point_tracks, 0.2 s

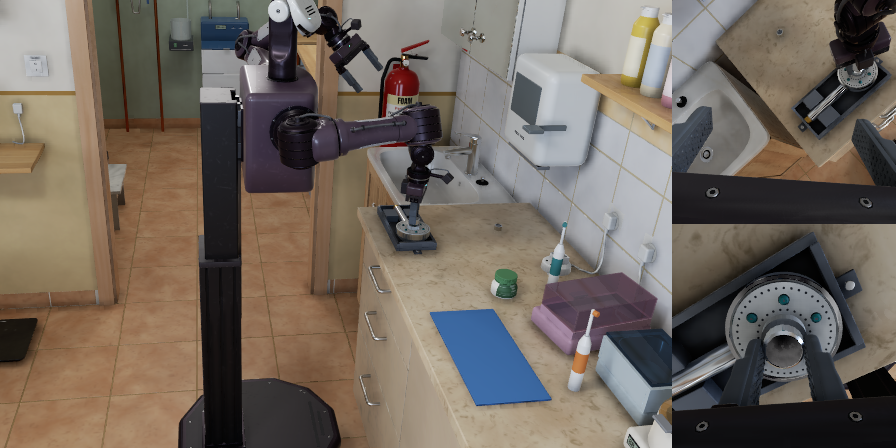R 230 -19 2126, -6 89 45, -26 42 -87, 31. L 96 -433 2114, 63 73 25, -53 64 -55, 110. Base. Camera 997, 5 -89 -45
0: (416.9, 179.3, 2.072)
1: (414.0, 213.0, 2.148)
2: (411.2, 220.0, 2.104)
10: (341.7, 44.0, 2.084)
11: (356.0, 88.1, 2.078)
12: (378.3, 64.8, 2.150)
base: (0.000, 0.000, 0.000)

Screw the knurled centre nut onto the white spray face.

0: (417.1, 179.7, 2.074)
1: (414.8, 215.9, 2.134)
2: (410.8, 217.8, 2.121)
10: (341.8, 43.9, 2.084)
11: (356.1, 88.1, 2.078)
12: (378.3, 64.7, 2.150)
